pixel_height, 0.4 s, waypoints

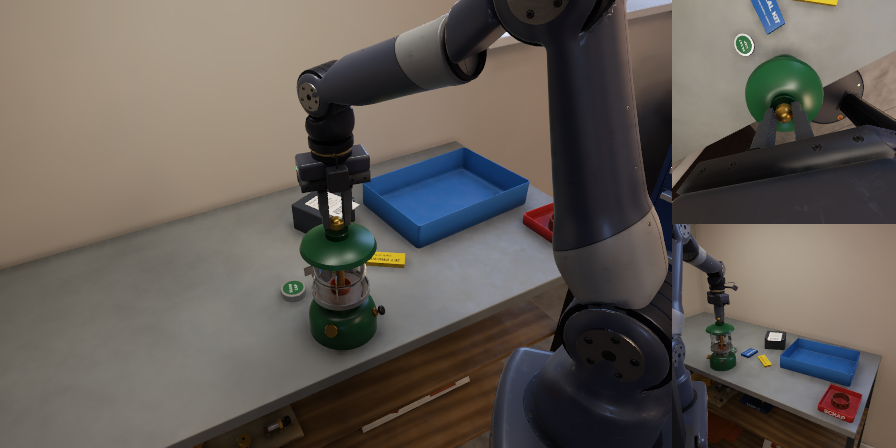R -25 454 673, 0 100 0, 97 0 23, 24. Base. Camera 710, -3 57 82, 100 6 0

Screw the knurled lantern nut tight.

R336218255500602500476 B500500500
